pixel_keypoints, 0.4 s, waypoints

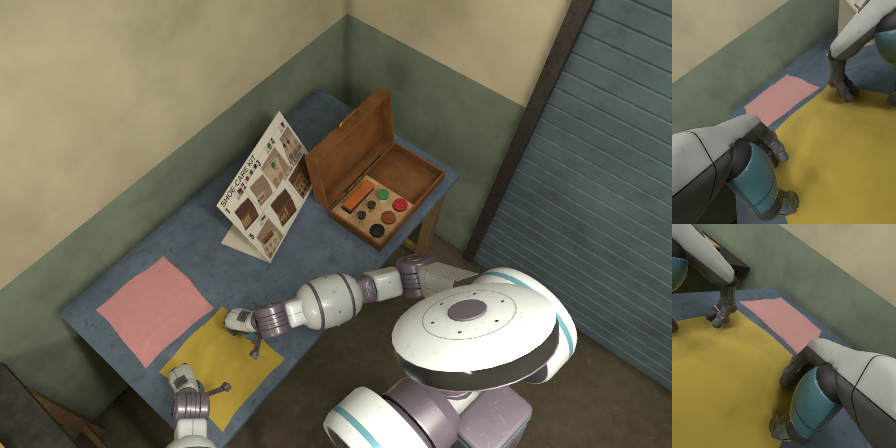R -283 343 1645, 0 52 85, -88 -41 25, 50, tips 21 23 153, 30 94 155, 6 93 155. L -417 485 1561, 0 52 86, 63 66 -40, 50, tips 21 -23 153, 30 -93 155, 5 -93 155. Base. Camera 1608, 0 -52 -85

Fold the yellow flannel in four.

R403644504420674503398656505t500500500i500499500m499500500 L349728505366761503352729505t500499500i500501500m501501500 B500500500
